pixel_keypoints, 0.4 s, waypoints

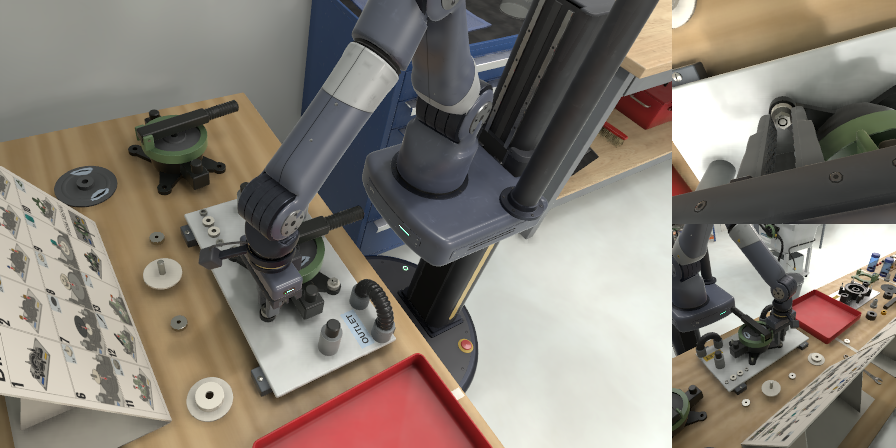R -108 126 824, -12 66 74, -53 -67 52, 17. Base. Camera 740, 13 -66 -74

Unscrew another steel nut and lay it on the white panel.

R434548501432631497433602504 B500500500
